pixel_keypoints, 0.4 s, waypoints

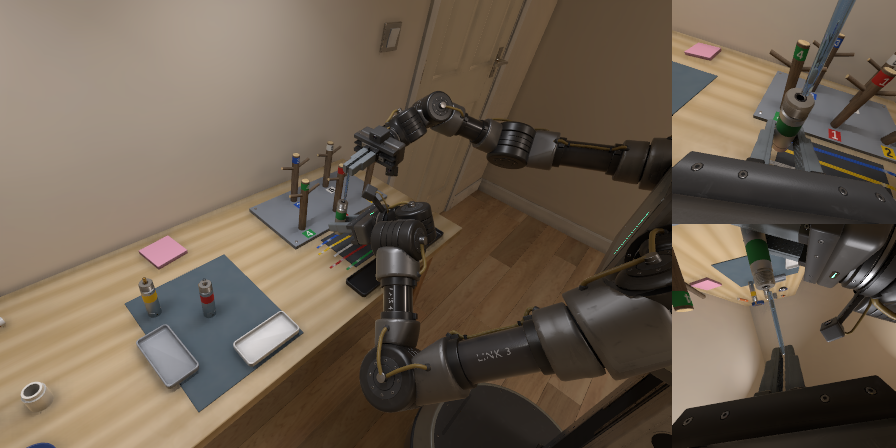R 32 -120 771, -68 55 -49, 74 49 -47, 5. L 6 -1 865, -74 0 67, 60 -45 66, 25. Camera 636, 12 -77 -63

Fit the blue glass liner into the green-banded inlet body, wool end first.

R547381503510414501516419505 L542498500504495490499500509
